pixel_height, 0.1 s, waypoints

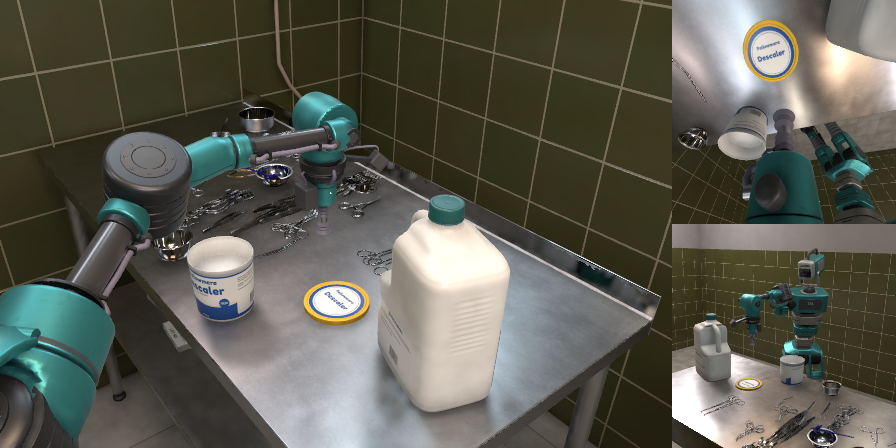R -20 500 833, 0 100 0, 58 0 -81, 40. Camera 672, 0 50 86, 100 0 0

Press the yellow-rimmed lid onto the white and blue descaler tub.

R323254127500502500500
